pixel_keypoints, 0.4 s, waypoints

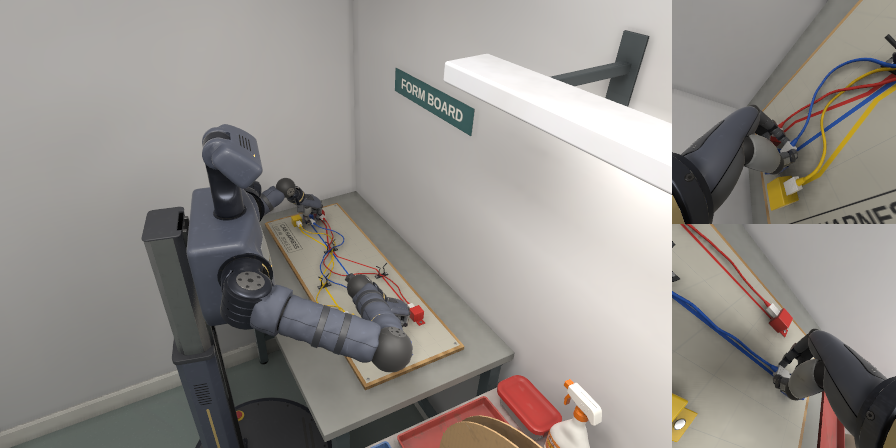R 177 316 1502, 12 90 41, 89 -28 35, 4, tips 15 33 124, 16 60 125, 7 45 63, -10 42 56, -22 42 51. L -92 -15 1998, -5 70 71, -90 27 -33, 4, tips 20 -33 125, 16 -59 126, 6 -45 63, -10 -43 56, -22 -42 51. Base. Camera 1148, -4 -82 -57

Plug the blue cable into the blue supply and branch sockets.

R555606499556658500560655498t502517494i503482493m500500500r500500500l500500500 L475460501474493502477493500t498481493i504519492m500501501r500500501l500500500 B500500500
